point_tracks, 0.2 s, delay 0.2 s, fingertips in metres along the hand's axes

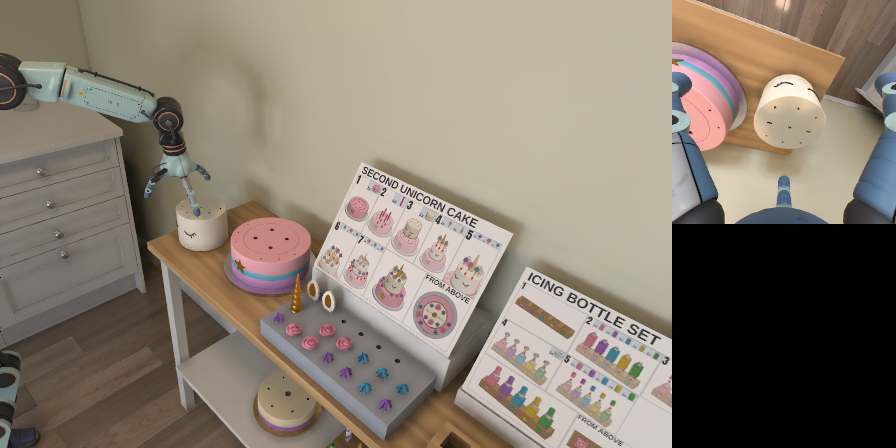R -430 -76 1354, -3 79 62, -55 -53 65, 142, tips 0 -102 133, 88 51 134, -89 51 134. Base. Camera 845, 8 -84 -54
0: (176.1, 159.5, 1.280)
1: (193.8, 210.7, 1.301)
2: (174.3, 182.7, 1.406)
3 thumb: (0.000, -0.102, 0.133)
4 index: (0.088, 0.051, 0.134)
5 middle: (-0.089, 0.051, 0.134)
base: (0.000, 0.000, 0.000)

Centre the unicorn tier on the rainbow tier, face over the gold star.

0: (185.0, 158.4, 1.291)
1: (199.2, 210.1, 1.301)
2: (179.0, 184.4, 1.410)
3 thumb: (0.000, -0.102, 0.132)
4 index: (0.088, 0.051, 0.133)
5 middle: (-0.088, 0.052, 0.133)
